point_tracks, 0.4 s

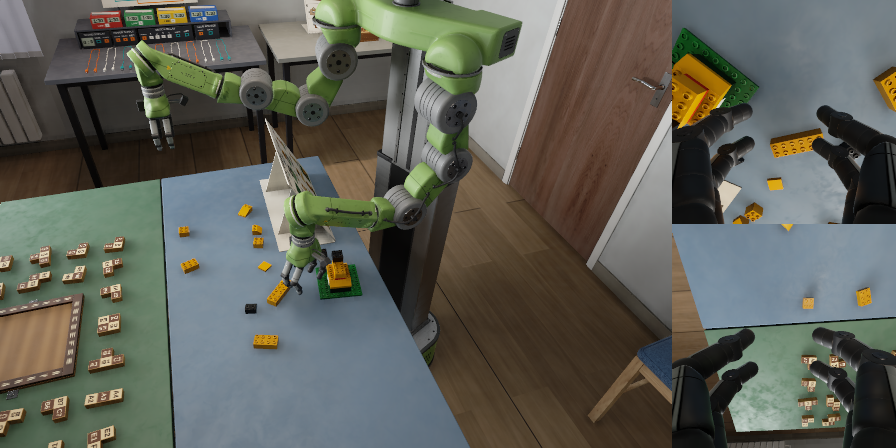R -526 -260 1446, -2 76 65, 26 63 -73, 53, tips 19 -35 146, 18 35 147, -18 34 146, -18 -35 147. L -86 155 1308, -1 76 66, -68 47 -56, 60, tips 18 38 146, 18 -38 146, -18 -38 146, -18 38 146. Base. Camera 1074, 2 -76 -65
0: (155.7, 102.6, 1.368)
1: (164.6, 132.9, 1.472)
2: (164.5, 144.7, 1.419)
3: (0.019, -0.035, 0.146)
4: (0.018, 0.035, 0.147)
5: (-0.018, 0.034, 0.146)
6: (-0.018, -0.035, 0.147)
10: (302.8, 247.5, 1.230)
11: (293.7, 286.4, 1.286)
12: (314.2, 270.9, 1.331)
13: (0.018, 0.038, 0.146)
14: (0.018, -0.038, 0.146)
15: (-0.018, -0.038, 0.146)
16: (-0.018, 0.038, 0.146)
base: (0.000, 0.000, 0.000)

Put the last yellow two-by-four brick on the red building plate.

0: (155.7, 102.6, 1.368)
1: (164.7, 132.8, 1.473)
2: (164.6, 144.7, 1.419)
3: (0.019, -0.036, 0.146)
4: (0.018, 0.035, 0.146)
5: (-0.018, 0.035, 0.146)
6: (-0.018, -0.035, 0.146)
10: (277.6, 279.4, 1.178)
11: (274.4, 321.6, 1.226)
12: (285.5, 299.1, 1.285)
13: (0.018, 0.039, 0.146)
14: (0.018, -0.038, 0.147)
